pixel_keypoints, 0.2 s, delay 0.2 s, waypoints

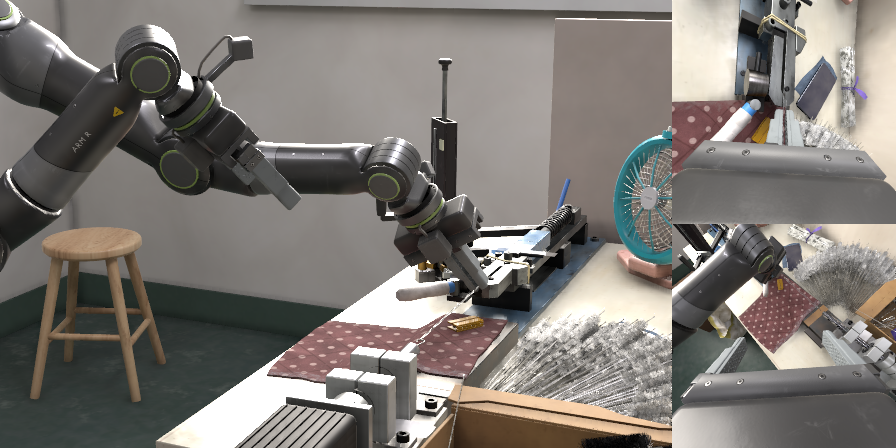R -82 -47 1324, 59 62 52, 47 27 -84, 110. L 193 77 1545, 58 71 40, 79 -37 -50, 4. Camera 549, -1 -97 -24

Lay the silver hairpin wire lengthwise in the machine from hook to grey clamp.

R363339500408421500454459500 L591490500648575498627588502
